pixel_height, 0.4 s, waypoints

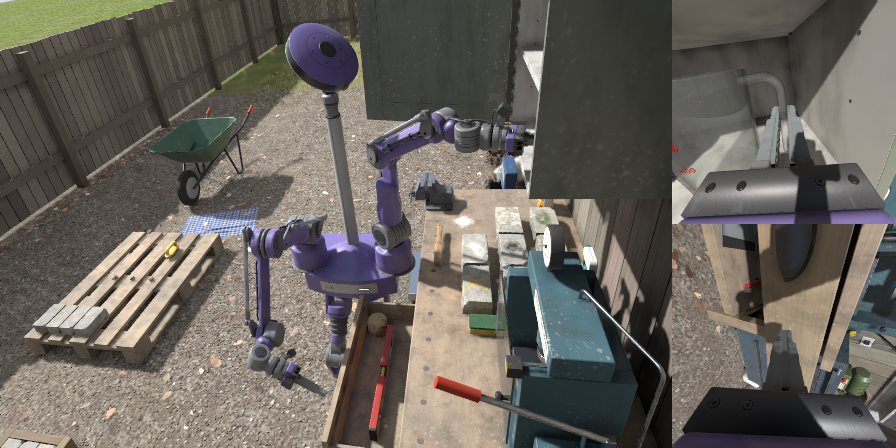R -200 1247 992, 84 45 -31, 42 -89 -16, 0. L 505 493 1068, 91 0 -42, -42 5 -91, 9. Camera 1304, -7 52 85, 99 13 0

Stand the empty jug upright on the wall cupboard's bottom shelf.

R325393053499501497500 L568141807501500499491
